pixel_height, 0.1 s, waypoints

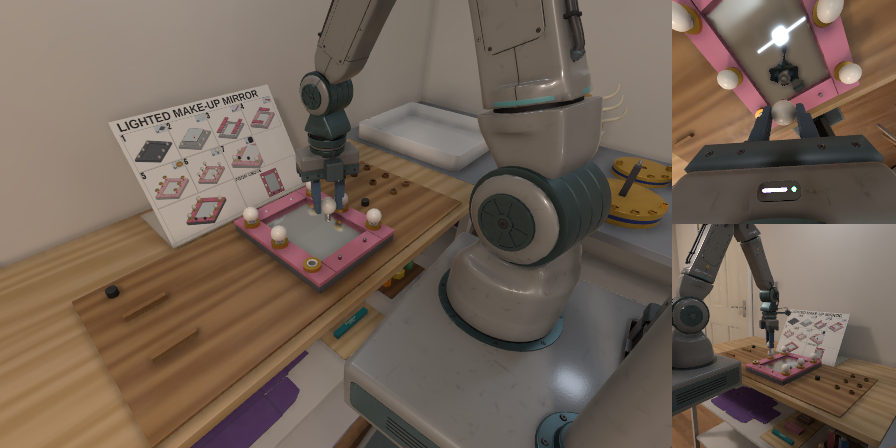R -16 391 601, 0 100 1, 94 0 34, 34. Base. Camera 534, 0 59 81, 100 0 0

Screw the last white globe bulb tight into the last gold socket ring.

R313223136500465500498
